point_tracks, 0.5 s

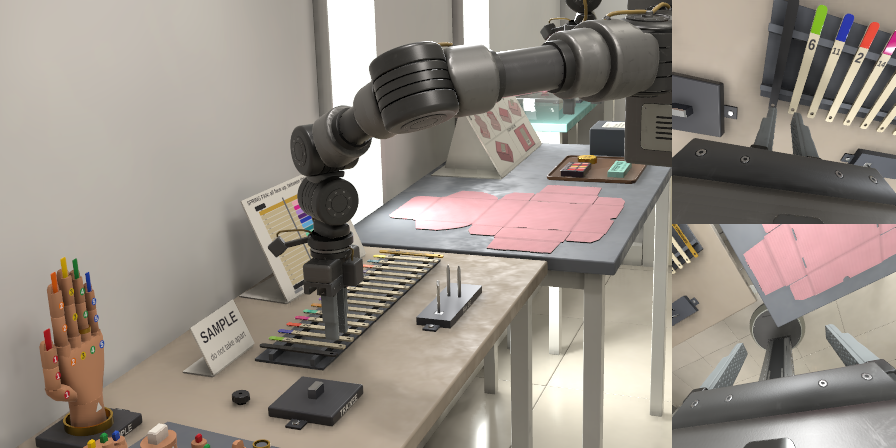R 476 -234 2051, 5 96 28, 61 -25 75, 110. L 1 161 1646, 6 96 28, 41 -28 87, 21. Camera 665, -6 -96 -28
0: (582.3, 39.0, 2.018)
1: (566.6, 107.4, 2.002)
2: (596.2, 96.3, 2.099)
10: (330.5, 253.4, 1.613)
11: (341.0, 322.3, 1.664)
12: (329.9, 332.0, 1.628)

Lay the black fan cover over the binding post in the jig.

0: (582.4, 39.0, 2.018)
1: (566.7, 107.4, 2.002)
2: (596.3, 96.3, 2.100)
10: (322.3, 269.1, 1.607)
11: (332.5, 337.9, 1.658)
12: (321.2, 347.9, 1.622)
